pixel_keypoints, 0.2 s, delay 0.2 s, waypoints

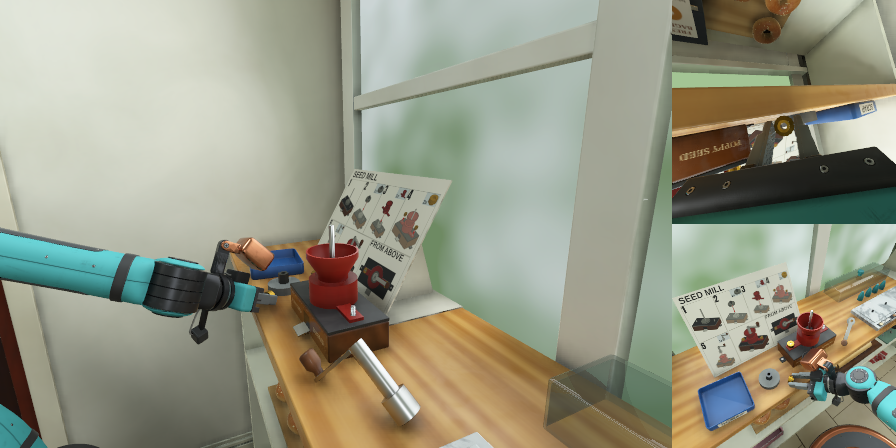R -153 160 754, 48 26 84, -85 -9 52, 27. Camera 334, -3 -98 -22

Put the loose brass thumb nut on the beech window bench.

R387603501440615495418607506
